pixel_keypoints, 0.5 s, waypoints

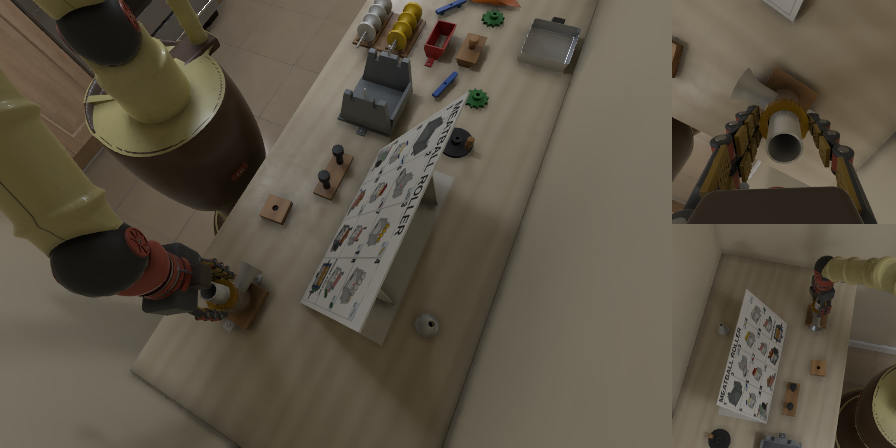R -219 131 592, 10 35 93, 13 93 -36, 58. Base. Camera 698, -10 -34 -93

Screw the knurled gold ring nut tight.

R348586502398586486368619518 B500500500
